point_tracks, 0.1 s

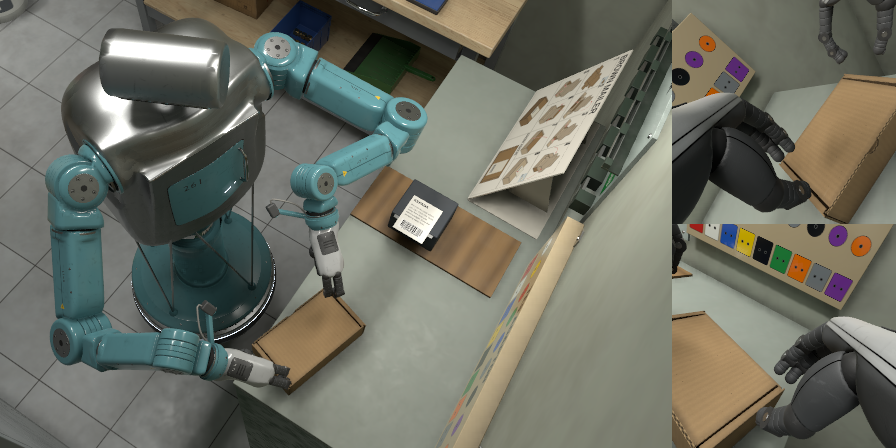R -129 278 1259, 22 20 96, 90 34 -28, 40, tips 15 20 124, 21 74 125, 4 75 125. L -23 116 1314, -3 56 83, -38 -77 51, 34, tips 15 -22 125, 21 -72 126, 4 -72 126. Base. Camera 2209, 8 -47 -88
0: (247.1, 366.7, 1.144)
1: (255.5, 359.6, 1.267)
2: (282.1, 372.0, 1.250)
3: (0.015, 0.020, 0.124)
4: (0.021, 0.074, 0.125)
5: (0.004, 0.075, 0.125)
10: (325.2, 248.9, 1.215)
11: (319.1, 269.1, 1.328)
12: (328.9, 291.0, 1.300)
13: (0.015, -0.022, 0.125)
14: (0.021, -0.072, 0.126)
15: (0.004, -0.072, 0.126)
base: (0.000, 0.000, 0.000)

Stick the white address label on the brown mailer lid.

0: (250.1, 363.8, 1.142)
1: (255.1, 363.0, 1.263)
2: (283.4, 371.0, 1.249)
3: (0.015, 0.019, 0.124)
10: (344.1, 241.7, 1.217)
11: (336.0, 257.0, 1.334)
12: (342.7, 280.7, 1.309)
15: (0.003, -0.071, 0.126)
